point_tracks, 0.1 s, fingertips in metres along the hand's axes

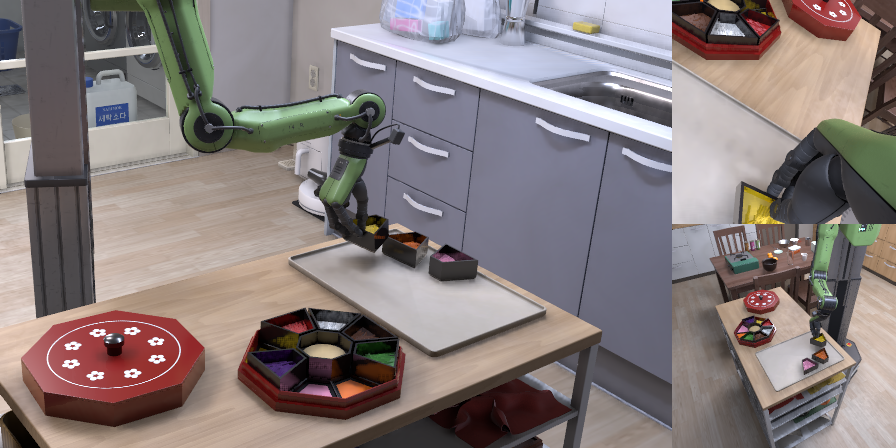R 39 7 1789, 29 80 52, -76 53 -39, 0, tips 15 38 124, 25 51 125, 6 54 125, -10 42 57. Base. Camera 788, 5 -92 -39
0: (336.9, 173.6, 1.727)
1: (359.7, 224.1, 1.793)
2: (351.7, 229.8, 1.785)
3 thumb: (0.015, 0.038, 0.124)
4 index: (0.025, 0.051, 0.125)
5 middle: (0.006, 0.054, 0.125)
6 ring: (-0.010, 0.042, 0.057)
base: (0.000, 0.000, 0.000)

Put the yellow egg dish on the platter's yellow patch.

0: (339.7, 166.5, 1.714)
1: (364.7, 216.7, 1.780)
2: (356.8, 222.9, 1.771)
3 thumb: (0.016, 0.047, 0.121)
4 index: (0.023, 0.047, 0.124)
5 middle: (0.006, 0.050, 0.123)
